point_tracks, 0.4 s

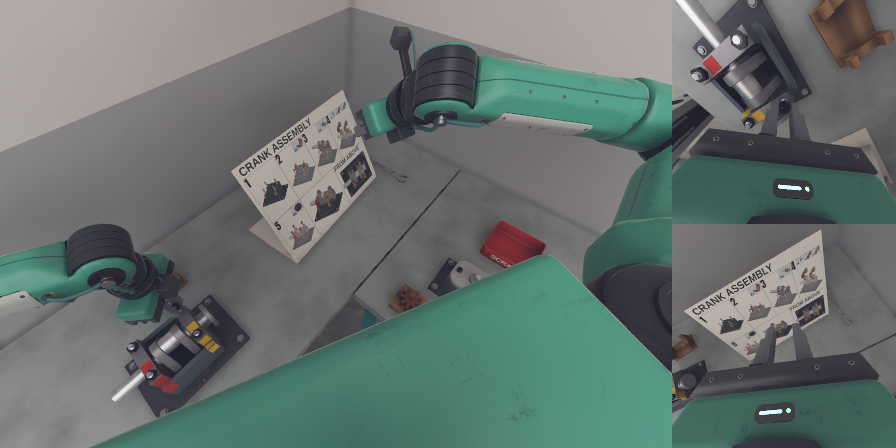R 61 -189 540, -36 -7 93, 86 -42 30, 25. L -327 166 554, 0 58 81, -10 -81 58, 16. Base. Head -22 54. Camera 682, 0 -59 -81
0: (401.8, 107.0, 0.428)
1: (356.5, 130.4, 0.533)
2: (375.4, 123.2, 0.546)
10: (138.8, 281.1, 0.457)
11: (175.2, 296.9, 0.565)
12: (171.0, 314.4, 0.544)
base: (0.000, 0.000, 0.000)
head: (-0.384, 0.942)

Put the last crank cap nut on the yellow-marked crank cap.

0: (402.0, 107.0, 0.428)
1: (356.6, 130.4, 0.533)
2: (375.5, 123.2, 0.546)
10: (142.5, 283.7, 0.465)
11: (176.8, 302.4, 0.569)
12: (174.5, 312.0, 0.557)
head: (-0.385, 0.942)
